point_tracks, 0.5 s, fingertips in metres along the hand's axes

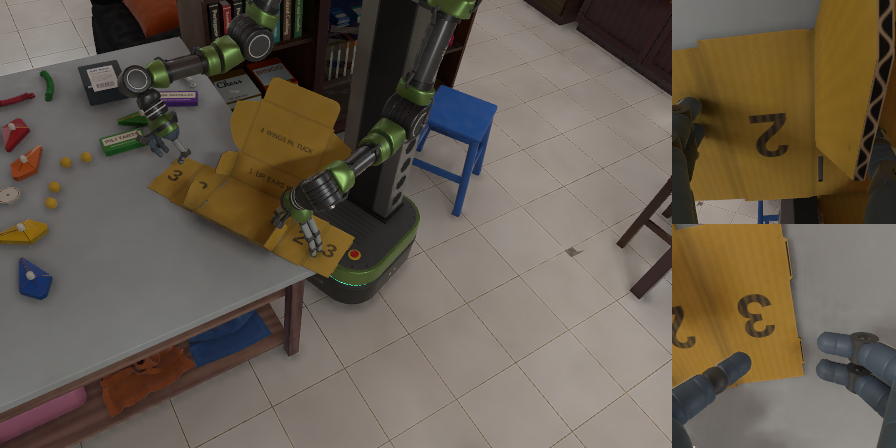R -463 -187 1517, -3 66 75, -84 -42 33, 49, tips 0 -34 134, 12 33 135, -12 32 133. L -108 28 1413, -10 64 77, -77 -53 35, 126, tips 0 75 146, 12 -74 147, -12 -74 147. Base. Camera 1886, 9 -63 -77
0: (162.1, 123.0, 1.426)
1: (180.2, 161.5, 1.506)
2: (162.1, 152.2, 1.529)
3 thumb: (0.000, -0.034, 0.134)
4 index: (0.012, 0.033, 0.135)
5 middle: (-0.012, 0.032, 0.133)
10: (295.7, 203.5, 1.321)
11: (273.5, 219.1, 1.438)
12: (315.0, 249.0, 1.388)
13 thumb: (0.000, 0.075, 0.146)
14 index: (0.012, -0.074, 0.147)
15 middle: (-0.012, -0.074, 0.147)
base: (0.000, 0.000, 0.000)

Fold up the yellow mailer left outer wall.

0: (162.5, 128.0, 1.443)
1: (180.9, 166.0, 1.520)
2: (163.9, 157.7, 1.544)
3 thumb: (0.000, -0.032, 0.130)
4 index: (0.012, 0.031, 0.131)
5 middle: (-0.012, 0.031, 0.131)
10: (295.6, 204.2, 1.324)
11: (275.0, 220.7, 1.440)
12: (313.9, 248.6, 1.392)
13 thumb: (0.000, 0.073, 0.147)
14 index: (0.012, -0.073, 0.146)
15 middle: (-0.012, -0.071, 0.148)
